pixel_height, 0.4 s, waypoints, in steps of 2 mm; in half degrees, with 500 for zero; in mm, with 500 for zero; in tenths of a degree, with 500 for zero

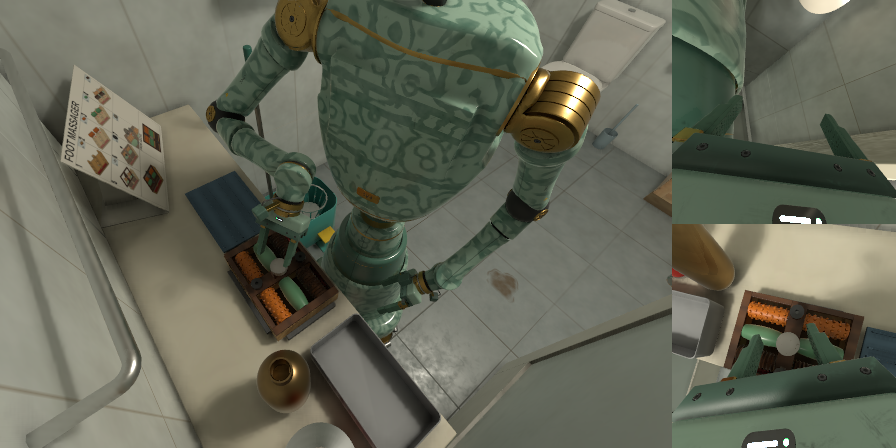R -106 689 373, -24 84 -49, -90 0 44, 62. L 211 971 390, -76 64 -6, -23 -36 -91, 110. Base. Camera 1606, 5 83 56, 100 -6 0

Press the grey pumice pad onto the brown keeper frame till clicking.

R269255467500500500500 L383295317 B500500500
